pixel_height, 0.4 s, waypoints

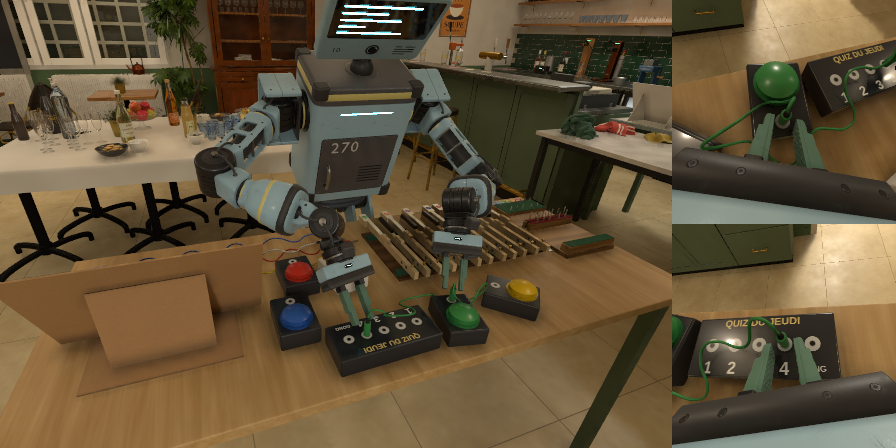R 64 523 585, 36 72 -59, -85 0 -52, 26. L 288 525 701, -13 75 -65, -98 0 20, 26. Base. Camera 602, 1 47 89, 100 -2 0

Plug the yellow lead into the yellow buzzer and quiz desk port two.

R317270132513472540500 L444244130530521474500
